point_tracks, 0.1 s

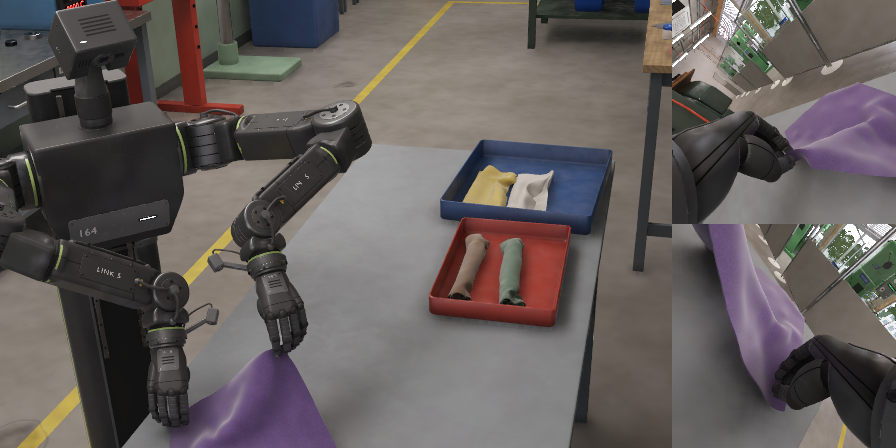R -252 315 1534, 6 91 41, 12 40 -91, 5, tips 12 32 103, 17 50 104, 4 50 104, -11 51 102, -24 53 92. L -93 196 1489, 10 95 30, -33 -25 91, 0, tips 14 -37 102, 18 -49 105, 4 -47 104, -11 -43 102, -24 -45 92. Base. Camera 1757, -5 -90 -43
0: (172.4, 352.4, 1.485)
1: (181.8, 410.5, 1.546)
2: (181.4, 419.4, 1.523)
3: (0.012, 0.032, 0.103)
4: (0.017, 0.050, 0.104)
5: (0.004, 0.050, 0.104)
6: (-0.011, 0.051, 0.102)
7: (-0.024, 0.053, 0.092)
10: (267.4, 275.9, 1.453)
11: (275.1, 343.8, 1.498)
12: (278.5, 348.5, 1.480)
13: (0.014, -0.037, 0.102)
14: (0.018, -0.049, 0.105)
15: (0.004, -0.047, 0.104)
16: (-0.011, -0.043, 0.102)
17: (-0.024, -0.045, 0.092)
base: (0.000, 0.000, 0.000)

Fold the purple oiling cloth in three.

0: (172.3, 353.6, 1.484)
1: (181.9, 405.4, 1.559)
2: (181.3, 423.1, 1.517)
3: (0.012, 0.018, 0.105)
4: (0.018, 0.059, 0.105)
5: (0.004, 0.058, 0.105)
6: (-0.011, 0.056, 0.102)
7: (-0.024, 0.057, 0.092)
10: (267.4, 276.0, 1.453)
11: (275.1, 343.9, 1.498)
12: (278.5, 348.5, 1.480)
13: (0.015, -0.045, 0.099)
14: (0.017, -0.042, 0.102)
15: (0.004, -0.045, 0.103)
